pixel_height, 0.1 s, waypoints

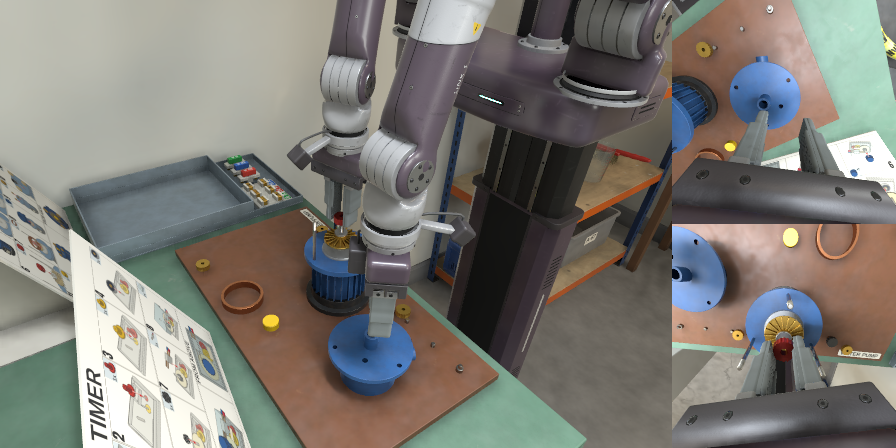R 24 443 670, 0 100 0, -78 0 62, 24. L 73 461 459, 0 100 0, -8 0 -100, 40. Base. Camera 639, 2 57 82, 100 -3 0

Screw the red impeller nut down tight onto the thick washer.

R341216189500500500476 L379313179500499500500 B500500500
